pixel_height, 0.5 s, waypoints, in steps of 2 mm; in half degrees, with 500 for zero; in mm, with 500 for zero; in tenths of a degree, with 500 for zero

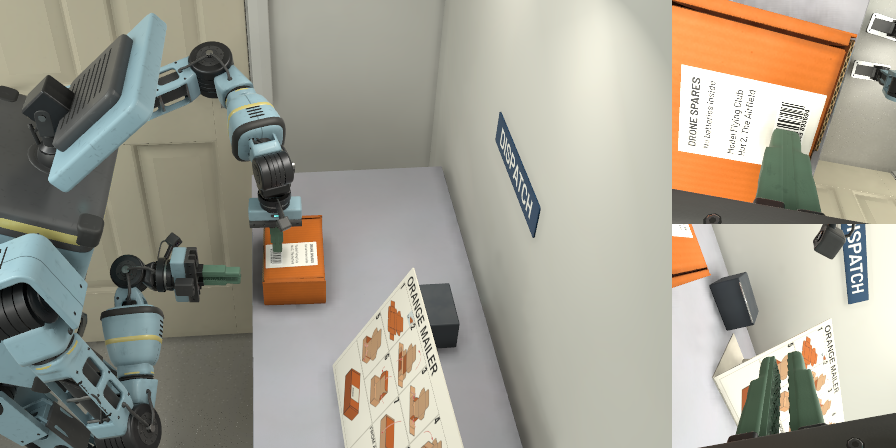R -198 1184 1208, 100 1 0, 1 -100 0, 8. L -124 1251 1370, 0 100 0, -100 0 -6, 0. Base. Camera 2200, 0 65 76, 100 0 0

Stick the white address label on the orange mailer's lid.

R233274508500499500501 L276243478 B500500500
